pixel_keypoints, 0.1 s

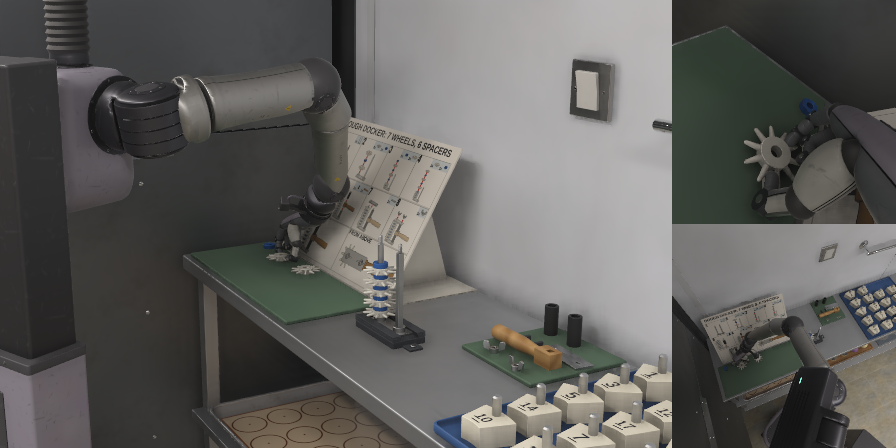R -103 71 2008, -25 96 12, -42 -22 88, 18, tips 14 17 91, 14 59 92, 5 37 56, -8 35 50. Base. Camera 593, 0 -97 -26

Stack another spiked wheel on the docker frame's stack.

R462455495450545499446541492t500502499i501495499m500500500 B500500500
